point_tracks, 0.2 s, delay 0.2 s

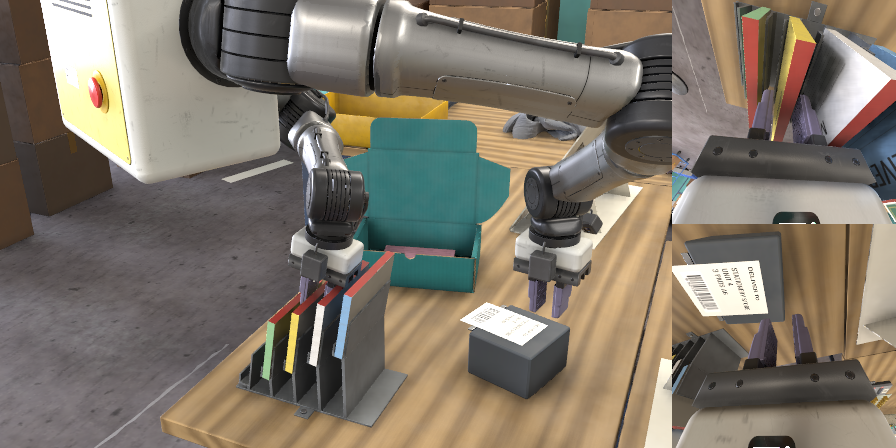R 310 114 1077, 4 92 39, 80 20 -56, 22. L -24 111 1113, -13 88 46, 88 31 -35, 26. Base. Camera 1535, -3 -92 -40
0: (554.1, 225.9, 1.031)
1: (534.1, 297.7, 1.089)
2: (562.2, 305.4, 1.066)
10: (329.1, 227.3, 1.057)
11: (332.6, 302.4, 1.105)
12: (305.8, 291.7, 1.121)
base: (0.000, 0.000, 0.000)

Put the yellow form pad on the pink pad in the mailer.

0: (554.2, 225.9, 1.031)
1: (534.2, 297.7, 1.089)
2: (562.2, 305.3, 1.065)
10: (329.2, 227.1, 1.057)
11: (329.2, 300.8, 1.107)
12: (309.4, 292.9, 1.119)
